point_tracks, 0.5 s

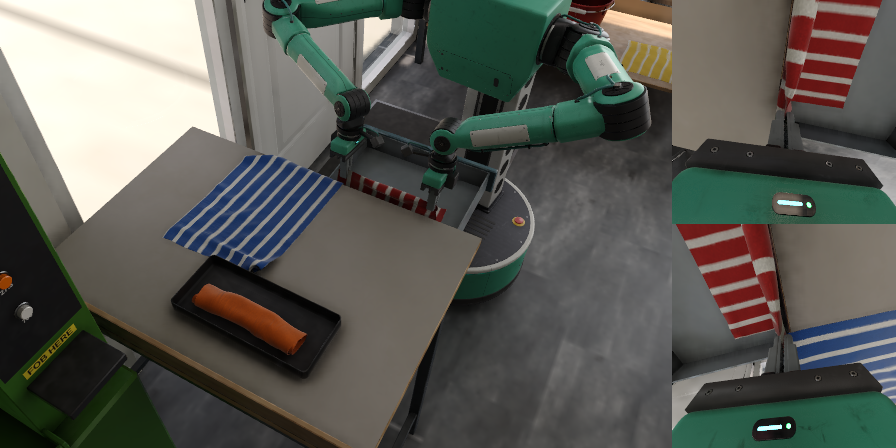R 25 -141 1612, -8 75 66, -50 54 -68, 3. L 248 -50 1529, -8 75 65, 50 -54 68, 3. Base. Camera 1941, 0 -66 -75
0: (348.0, 133.9, 1.533)
1: (346.1, 169.3, 1.619)
2: (342.1, 173.3, 1.604)
10: (439.8, 165.8, 1.451)
11: (432.6, 201.4, 1.537)
12: (429.2, 205.9, 1.522)
base: (0.000, 0.000, 0.000)

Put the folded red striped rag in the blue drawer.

0: (350.5, 135.4, 1.556)
1: (347.0, 172.1, 1.636)
2: (343.5, 175.2, 1.622)
10: (441.5, 166.7, 1.476)
11: (432.8, 203.6, 1.556)
12: (430.0, 207.2, 1.542)
